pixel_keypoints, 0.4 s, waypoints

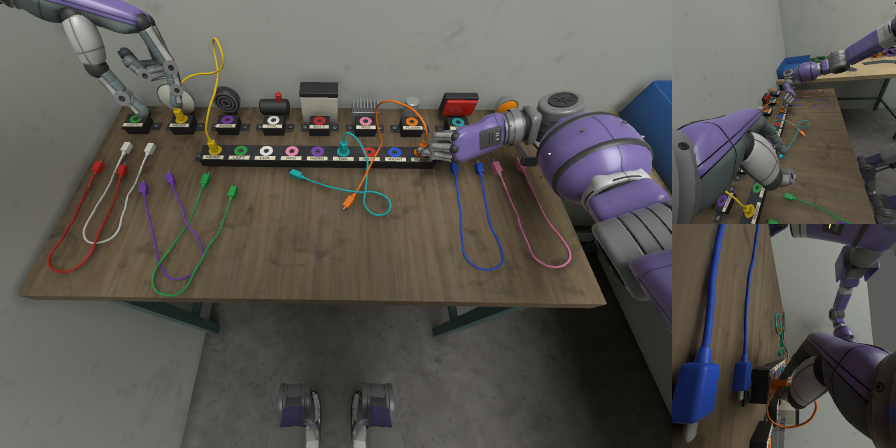R 192 -161 586, -66 -20 72, -71 50 -50, 0, tips 10 39 122, 16 60 126, 7 45 62, -10 43 56. L -228 -156 353, 18 75 64, -90 39 -21, 14, tips 15 -26 124, 15 -68 126, 6 -43 74, -10 -40 66. Base. Head 0 62. Camera 483, 0 -47 -88

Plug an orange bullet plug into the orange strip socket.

R648383495592382498587386498t502507498i501491498r500499500 L301171546348342557368332554t500495500i500506500m500500500r500500500
